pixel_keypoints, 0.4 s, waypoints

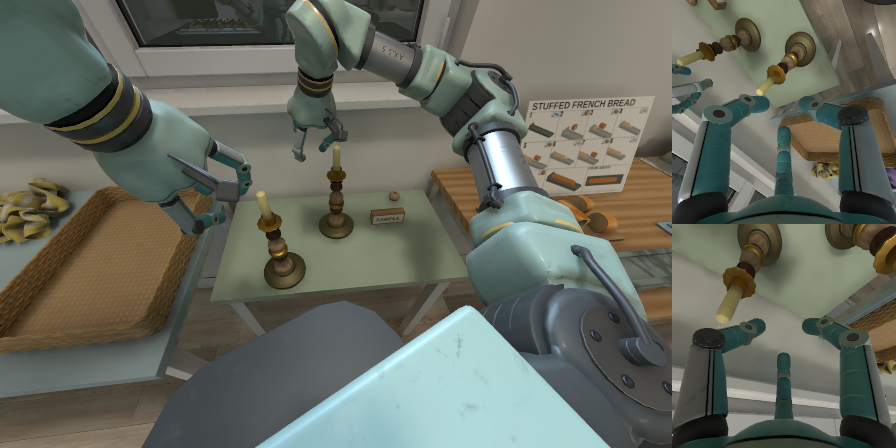R -65 -183 528, -18 39 90, -98 3 -21, 48, tips 0 -32 146, 28 16 147, -28 16 146. L -165 -38 319, 4 28 96, -1 96 -28, 40, tips 0 28 147, 24 -14 146, -25 -14 147. Base. Head -29 48. Camera 1318, 0 -67 -74

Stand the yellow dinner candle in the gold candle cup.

done
